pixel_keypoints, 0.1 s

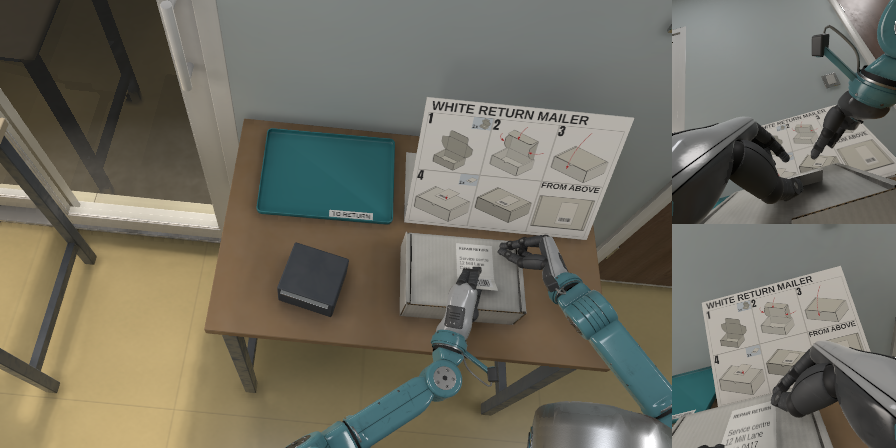R 346 50 1205, -75 -11 65, 47 -77 42, 0, tips 14 39 124, 17 50 125, 6 43 70. L 281 115 1173, 47 -38 80, 10 92 38, 17, tips 15 -25 125, 16 -69 126, 6 -44 74. Base. Camera 1997, 6 -45 -89

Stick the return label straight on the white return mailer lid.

R707546507649540506652528506t501504499i500501500m500501500 L621629500639598501639570499t501501499i500500500m500500500 B500500500
